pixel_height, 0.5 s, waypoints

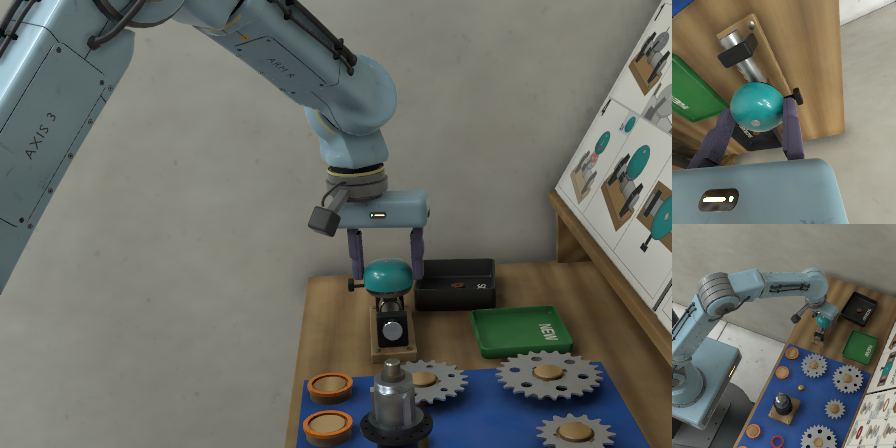R 3 356 982, 0 100 1, -98 0 20, 56. Camera 440, -2 29 96, 100 8 0

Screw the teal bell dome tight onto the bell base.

R379259084500632501491
